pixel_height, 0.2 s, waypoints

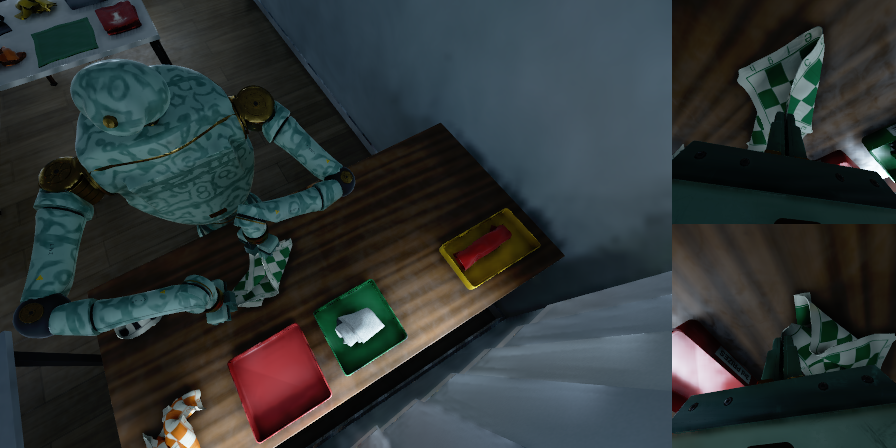R -317 934 155, 12 99 2, -28 1 96, 2. L -233 909 314, -5 99 -14, 89 -1 -45, 2. Base. Camera 1005, 0 91 42, 100 0 0

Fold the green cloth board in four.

R225306103495490496501 L264251125494512497501 B500500500
